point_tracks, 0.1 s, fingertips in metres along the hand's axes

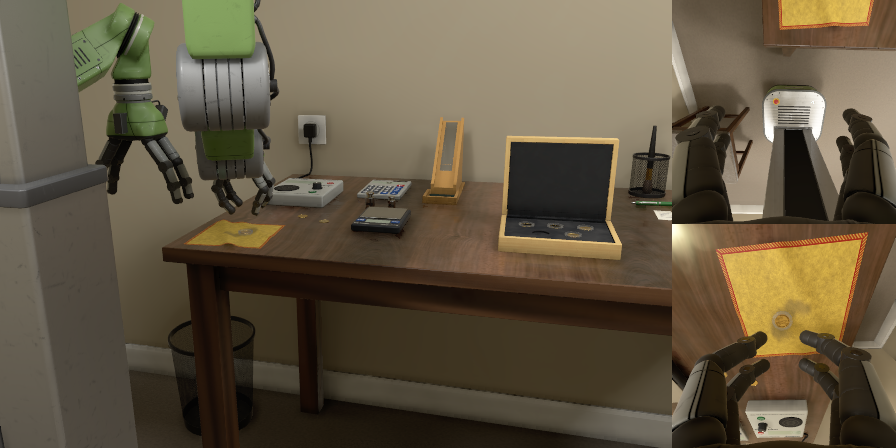R -182 -40 1258, 7 89 45, -96 -6 27, 35, tips 18 -26 147, 18 26 147, -18 26 147, -18 -26 147. L -324 -55 1038, 2 96 27, 96 6 -28, 126, tips 18 74 147, 18 -74 147, -18 -74 147, -18 74 147. Camera 1113, -2 -96 -28
0: (237.1, 147.5, 1.204)
1: (258.1, 204.1, 1.250)
2: (233.0, 202.7, 1.265)
3 thumb: (0.018, -0.026, 0.147)
4 index: (0.018, 0.026, 0.147)
5 middle: (-0.018, 0.026, 0.147)
6 ring: (-0.018, -0.026, 0.147)
10: (134.6, 118.4, 1.005)
11: (180.9, 192.5, 1.018)
12: (105.0, 188.4, 1.058)
13 thumb: (0.018, 0.074, 0.147)
14 index: (0.018, -0.074, 0.147)
15 middle: (-0.018, -0.074, 0.147)
16 ring: (-0.018, 0.074, 0.147)

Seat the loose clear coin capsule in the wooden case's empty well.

0: (237.4, 151.5, 1.206)
1: (258.4, 207.8, 1.252)
2: (233.3, 206.4, 1.267)
3 thumb: (0.018, -0.025, 0.147)
6 ring: (-0.018, -0.025, 0.147)
10: (134.8, 118.6, 1.006)
11: (181.1, 192.7, 1.019)
12: (105.1, 188.5, 1.059)
